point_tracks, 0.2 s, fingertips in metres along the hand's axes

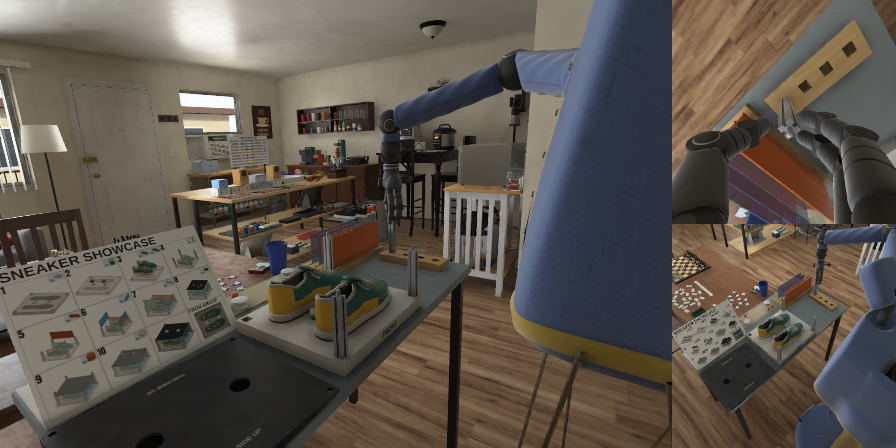R 217 -27 1410, 4 98 21, 11 20 -97, 35, tips 0 -29 176, 15 28 178, -15 28 178. Base. Camera 476, -4 -97 -23
0: (390.5, 185.3, 1.385)
1: (389.1, 214.8, 1.436)
2: (392.8, 217.4, 1.383)
3 thumb: (0.000, -0.029, 0.176)
4 index: (0.015, 0.028, 0.178)
5 middle: (-0.015, 0.028, 0.178)
base: (0.000, 0.000, 0.000)

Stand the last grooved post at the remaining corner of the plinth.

0: (390.8, 186.6, 1.385)
1: (389.3, 216.1, 1.437)
2: (393.0, 218.8, 1.384)
5 middle: (-0.015, 0.027, 0.178)
